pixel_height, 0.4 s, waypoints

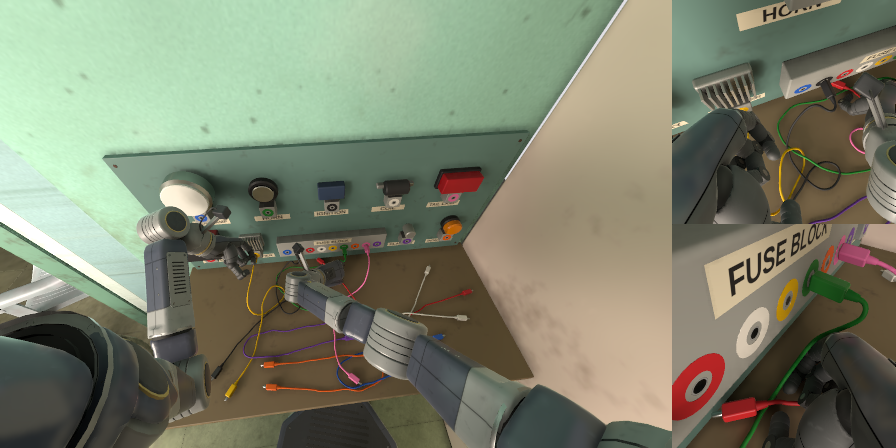R -25 760 440, -14 86 49, 95 -3 32, 9, tips 18 29 106, 18 63 108, 6 43 74, -10 40 66, -21 39 60. L -223 574 326, 52 74 -42, 3 -50 -86, 25, tips 16 -19 106, 17 -75 108, 6 -43 74, -10 -41 66, -22 -39 60. Base. Camera 758, 0 76 65, 100 0 0

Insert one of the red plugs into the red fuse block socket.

R326266000500492500501t499499501i500501500m500500500r500500500l500500500 L251269183500500500501t500500500i500499500m500500500r500500500l500500500 B500500500
